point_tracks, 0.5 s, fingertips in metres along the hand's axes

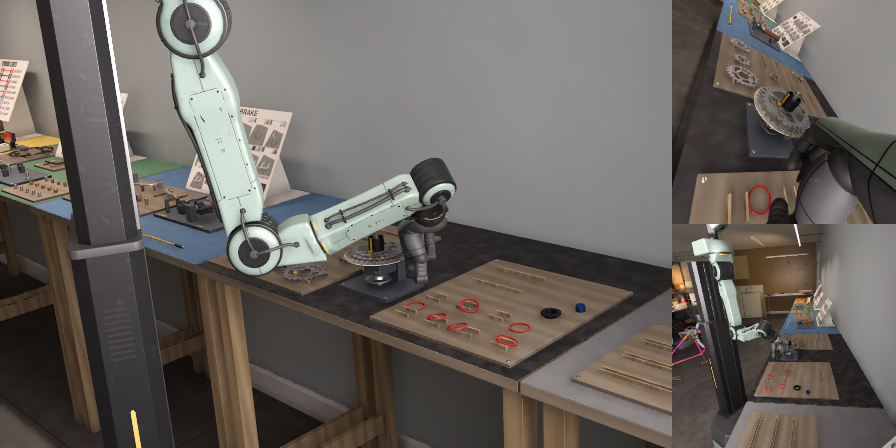R 161 108 1745, 8 95 30, -11 -29 95, 27, tips 22 24 128, 22 88 131, 8 53 90, -13 48 80. Base. Camera 691, -8 -95 -29
0: (411.3, 220.1, 1.708)
1: (417.0, 280.6, 1.723)
2: (412.4, 272.5, 1.767)
3 thumb: (0.022, 0.024, 0.128)
4 index: (0.022, 0.088, 0.131)
5 middle: (0.008, 0.053, 0.090)
6 ring: (-0.013, 0.048, 0.080)
base: (0.000, 0.000, 0.000)

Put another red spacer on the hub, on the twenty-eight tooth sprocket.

0: (412.1, 224.0, 1.710)
1: (417.7, 284.5, 1.723)
2: (413.1, 276.5, 1.767)
